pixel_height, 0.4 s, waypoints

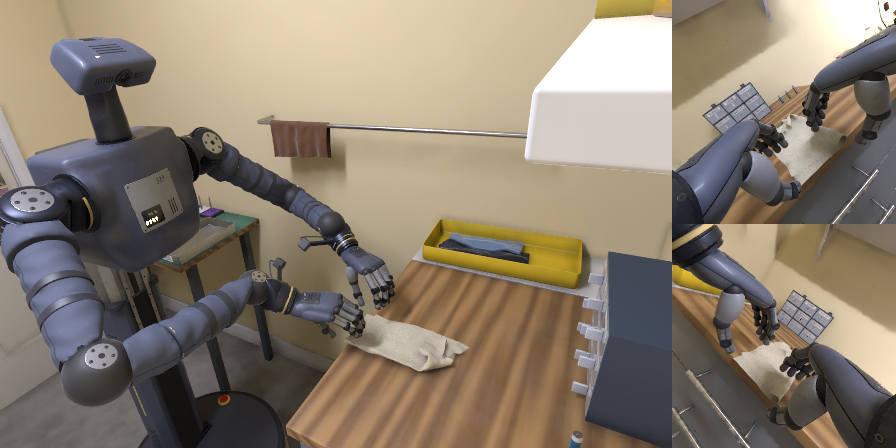R -28 597 694, 43 90 5, 90 -42 -14, 53, tips 15 13 124, 22 81 125, 4 81 125, -12 82 121, -27 84 109. L 33 588 769, 17 91 -37, -59 40 70, 52, tips 15 -13 124, 21 -80 125, 4 -80 125, -13 -81 122, -27 -83 110. Base. Camera 768, -4 44 90, 100 8 0

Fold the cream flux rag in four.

R345335149500500500501t500500500i500500500m500500500r500500500l500499500 L368311151498503499502t500500500i500500500m500500500r500500500l500500500 B500500500
